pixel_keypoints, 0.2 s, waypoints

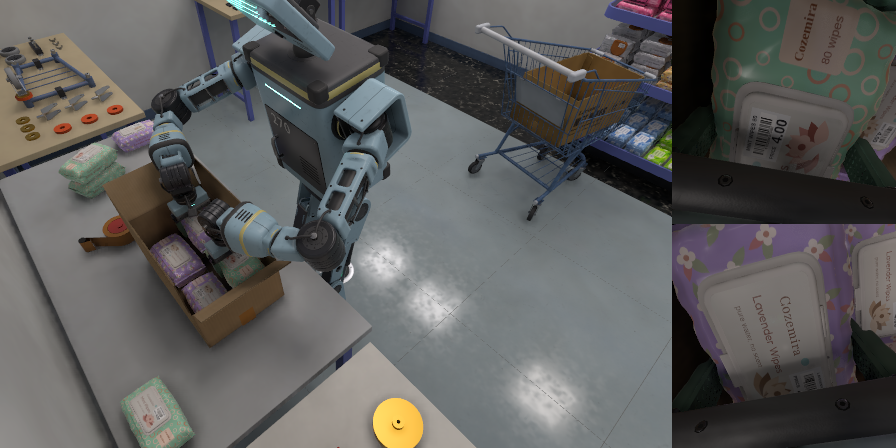R -441 0 1316, 6 65 76, -75 54 -39, 97. L -297 116 1210, 6 64 76, -75 53 -39, 94. Base. Camera 1098, -1 -68 -73

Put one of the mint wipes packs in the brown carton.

R356473526382496522353523526 L394532528389582528418552524 B500500500
